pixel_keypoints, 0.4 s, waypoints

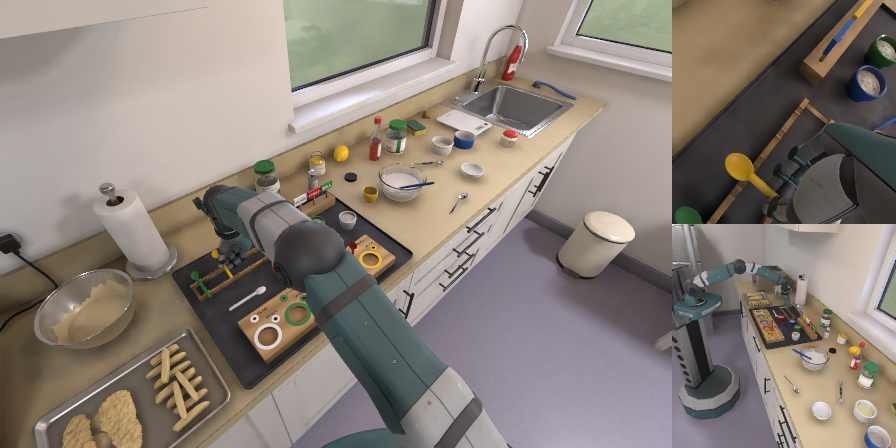R -304 110 873, -51 79 33, 58 4 81, 4, tips 15 37 124, 24 56 125, 7 56 126. Base. Head -2 44. Camera 752, 0 -71 -70

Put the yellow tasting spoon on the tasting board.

R467495487437526519442526511t500506498i499497499m499498499 B500500500
